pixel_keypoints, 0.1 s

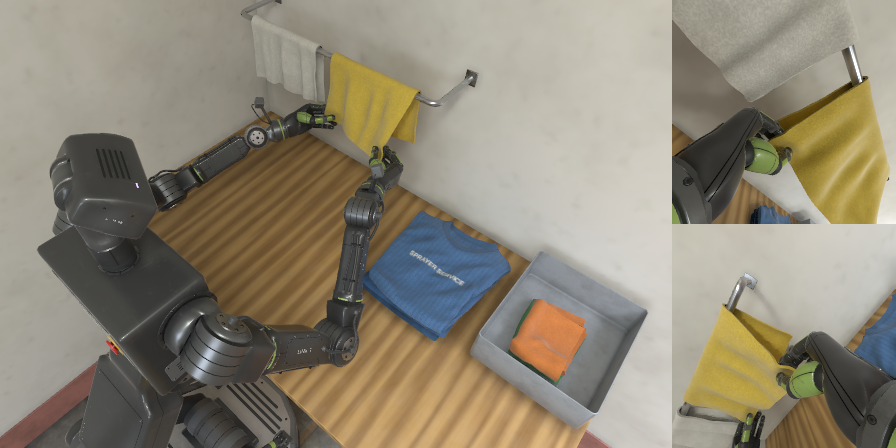R 106 -187 1157, -27 -75 61, 94 -7 33, 0, tips 14 43 122, 21 56 125, 4 55 124, -13 52 122, -28 54 109. L -12 -304 1302, 95 14 -30, -30 71 -64, 0, tips 16 -44 122, 21 -58 125, 4 -57 124, -12 -54 122, -28 -56 110. Base. Camera 1924, 0 -65 -76

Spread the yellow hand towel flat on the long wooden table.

R557437497537388497544388497t503513494i499490496m500496498r500500500l500500500 L451335485490343488492337489t501488495i499511496m500502499r500499500l500500500 B500500500
